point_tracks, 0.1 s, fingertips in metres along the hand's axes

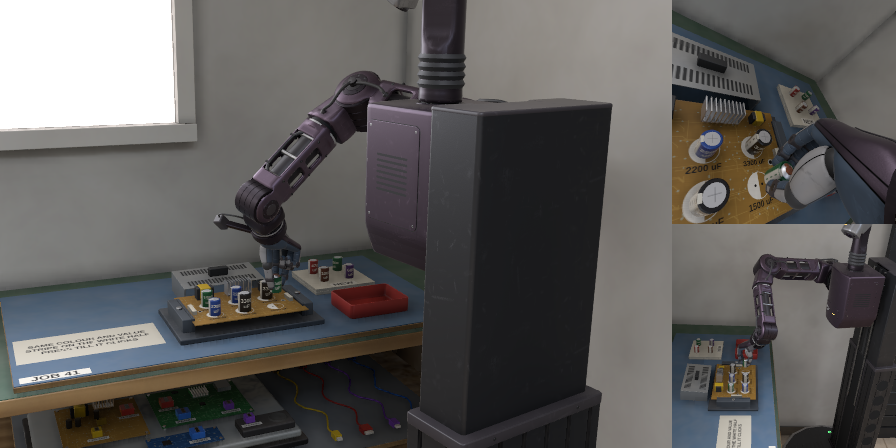R -116 110 1525, -2 97 24, 35 -22 91, 14, tips 13 25 104, 19 51 105, 4 53 105, -8 31 50, -18 33 48. Base. Camera 566, 1 -97 -24
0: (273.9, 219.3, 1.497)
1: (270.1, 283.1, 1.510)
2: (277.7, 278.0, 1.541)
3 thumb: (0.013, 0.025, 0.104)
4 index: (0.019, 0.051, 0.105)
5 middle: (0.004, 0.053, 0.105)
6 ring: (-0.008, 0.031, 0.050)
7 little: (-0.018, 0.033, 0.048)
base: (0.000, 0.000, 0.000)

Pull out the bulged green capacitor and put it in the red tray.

0: (274.3, 211.7, 1.493)
1: (272.1, 274.7, 1.512)
2: (276.5, 271.9, 1.531)
3 thumb: (0.015, 0.042, 0.098)
4 index: (0.018, 0.041, 0.102)
5 middle: (0.004, 0.043, 0.101)
6 ring: (-0.008, 0.031, 0.049)
7 little: (-0.018, 0.034, 0.048)
